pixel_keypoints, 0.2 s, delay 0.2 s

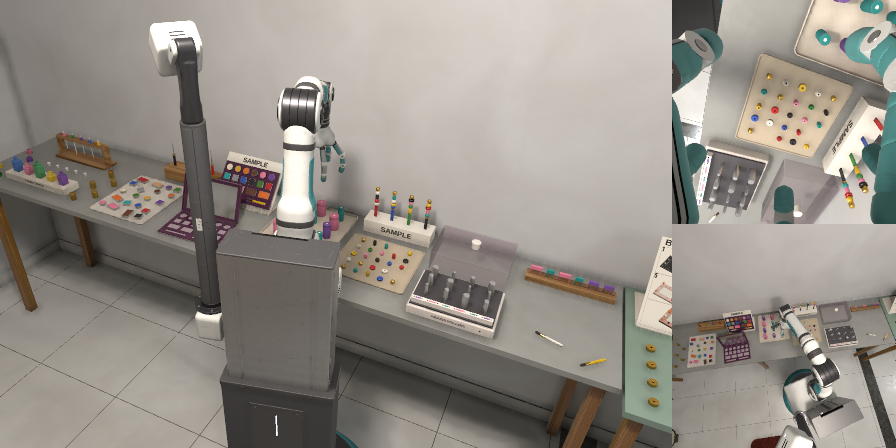R -57 -187 1805, -4 84 55, 85 -26 45, 130, tips 0 -73 147, 69 -23 147, 43 59 147, -43 59 147, -69 -23 147. Base. Camera 1219, 4 -84 -55

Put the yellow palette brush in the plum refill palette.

R486362505463420505506406504t500500500i500500500m500501500r499501500l499500500
